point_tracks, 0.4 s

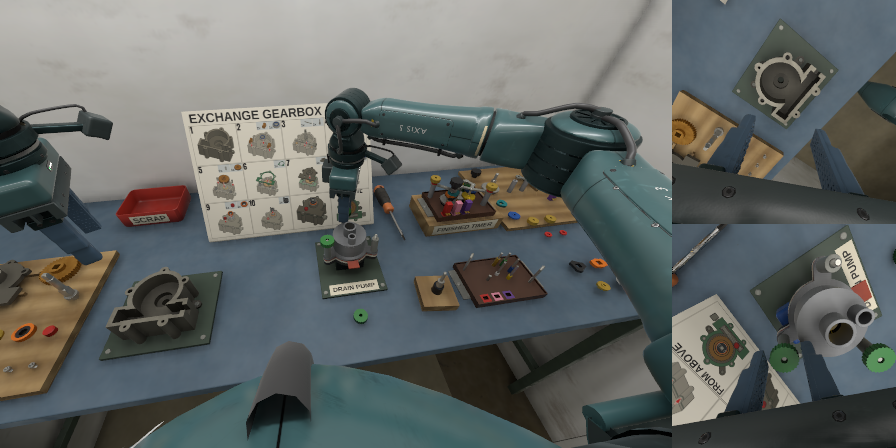R 20 -30 567, 0 72 70, -17 69 -71, 35. L -340 20 359, 0 70 71, 55 59 -59, 58. Base. Head -9 45. Camera 1353, 0 -71 -70
0: (345.8, 160.1, 0.484)
1: (345.8, 201.3, 0.587)
2: (342.2, 217.7, 0.548)
10: (9.7, 161.1, 0.274)
11: (86.9, 256.4, 0.337)
12: (87.2, 220.9, 0.382)
base: (0.000, 0.000, 0.000)
head: (-0.149, 0.780)

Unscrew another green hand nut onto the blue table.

0: (345.9, 160.1, 0.484)
1: (343.3, 206.2, 0.574)
2: (344.9, 212.2, 0.560)
10: (9.9, 161.0, 0.274)
11: (87.0, 256.3, 0.337)
12: (87.4, 220.8, 0.382)
